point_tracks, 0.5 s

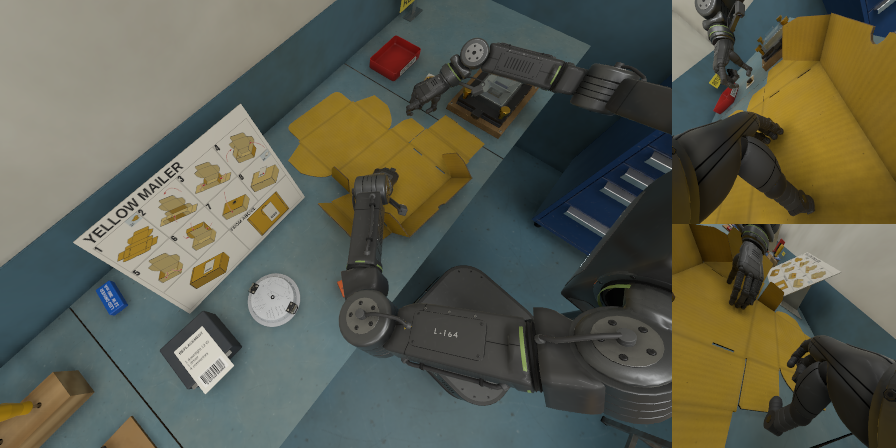R 243 -322 929, -14 43 89, -93 24 -27, 28, tips 13 11 91, 13 67 91, 5 37 62, -8 34 55, -18 33 50. L 141 -87 882, 3 36 93, -46 84 -30, 81, tips 13 10 102, 17 -89 104, 4 -90 104, -10 -90 102, -23 -88 86. Base. Camera 800, -3 -38 -93
0: (434.7, 79.6, 0.823)
1: (424.4, 112.6, 0.936)
2: (410.4, 114.9, 0.923)
3: (0.013, 0.011, 0.091)
4: (0.013, 0.067, 0.091)
5: (0.005, 0.037, 0.062)
6: (-0.008, 0.034, 0.055)
7: (-0.018, 0.033, 0.050)
10: (391.1, 169.9, 0.770)
11: (377.8, 206.6, 0.867)
12: (392.5, 177.7, 0.898)
13: (0.013, 0.010, 0.102)
14: (0.017, -0.089, 0.104)
15: (0.004, -0.090, 0.104)
16: (-0.010, -0.090, 0.102)
17: (-0.023, -0.088, 0.086)
base: (0.000, 0.000, 0.000)

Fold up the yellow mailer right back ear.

0: (432.0, 83.4, 0.839)
1: (422.6, 115.1, 0.953)
2: (408.5, 117.5, 0.940)
4: (0.014, 0.068, 0.092)
10: (390.2, 172.2, 0.783)
11: (377.8, 207.6, 0.879)
12: (390.9, 182.0, 0.909)
13: (0.010, 0.006, 0.103)
15: (0.002, -0.088, 0.107)
